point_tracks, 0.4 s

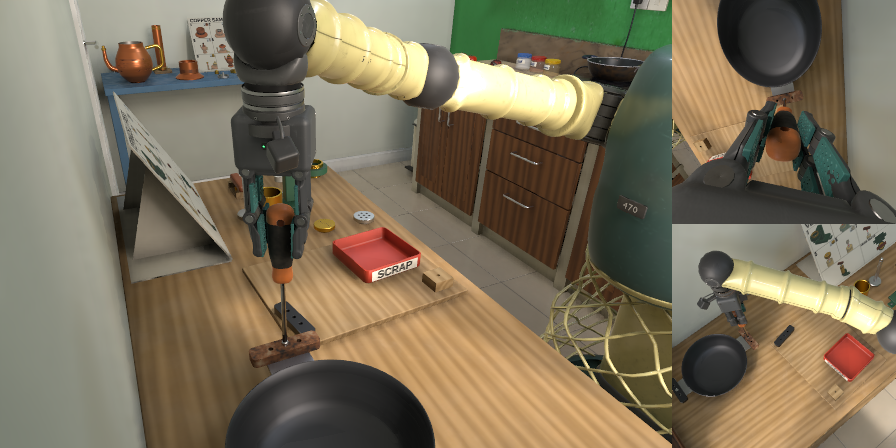R -65 11 584, -1 88 48, -100 -5 7, 31. Base. Camera 531, 0 -89 -46
0: (274.4, 134.2, 0.526)
1: (301.0, 233.7, 0.582)
2: (258.3, 231.6, 0.586)
base: (0.000, 0.000, 0.000)

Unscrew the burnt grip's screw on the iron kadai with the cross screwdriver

0: (275.8, 135.9, 0.528)
1: (287.7, 231.4, 0.591)
2: (273.5, 236.6, 0.580)
